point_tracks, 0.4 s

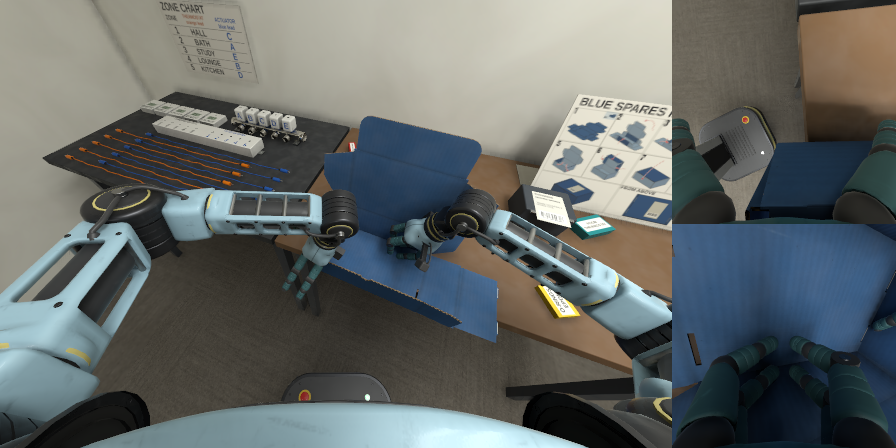R 161 61 589, -35 36 86, -88 -45 -17, 11, tips 19 -13 131, 19 14 131, -19 14 132, -19 -13 131. L -59 95 569, -29 50 82, 45 -68 58, 112, tips 19 94 113, 19 -94 113, -19 -94 113, -19 95 113. Base. Head 0 52. Camera 1347, 0 -62 -78
0: (428.9, 231.0, 0.485)
1: (401.2, 248.7, 0.592)
2: (391.5, 243.6, 0.586)
3: (0.019, -0.013, 0.131)
4: (0.019, 0.014, 0.131)
5: (-0.019, 0.014, 0.132)
6: (-0.019, -0.013, 0.131)
10: (323.5, 239.6, 0.471)
11: (324.4, 241.7, 0.607)
12: (297.6, 282.0, 0.531)
13: (0.019, 0.094, 0.113)
14: (0.019, -0.094, 0.113)
15: (-0.019, -0.094, 0.113)
16: (-0.019, 0.095, 0.113)
base: (0.000, 0.000, 0.000)
head: (0.002, 0.902)

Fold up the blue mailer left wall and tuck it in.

0: (427.4, 234.4, 0.494)
1: (405.1, 253.6, 0.602)
2: (386.7, 244.4, 0.593)
3: (0.021, -0.041, 0.134)
5: (-0.019, 0.013, 0.131)
6: (-0.019, -0.015, 0.131)
10: (320.9, 237.6, 0.478)
11: (323.9, 241.6, 0.613)
12: (303.7, 284.6, 0.535)
13: (0.019, 0.095, 0.112)
15: (-0.019, -0.094, 0.112)
16: (-0.019, 0.100, 0.106)
base: (0.000, 0.000, 0.001)
